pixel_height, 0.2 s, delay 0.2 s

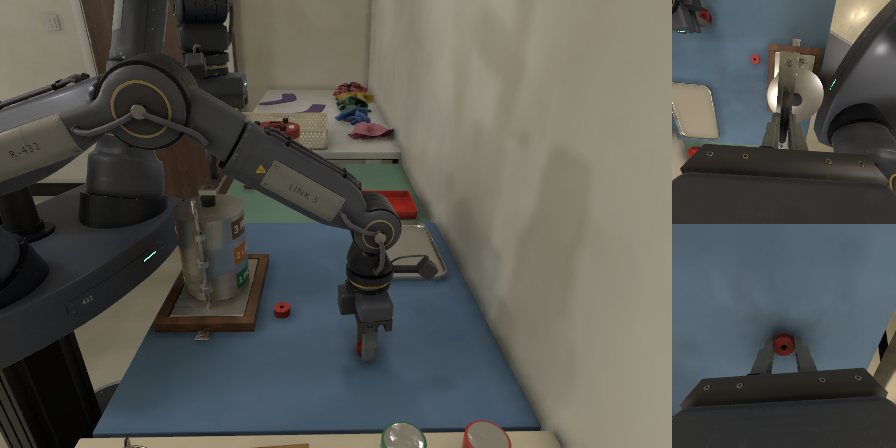R 53 487 530, 0 100 0, 16 0 -99, 28. L -197 214 695, 0 100 1, -100 0 -3, 11. Base. Camera 502, 1 45 89, 100 -1 0

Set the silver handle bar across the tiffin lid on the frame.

R364344015500500500472 L213148290500500500489 B500500500
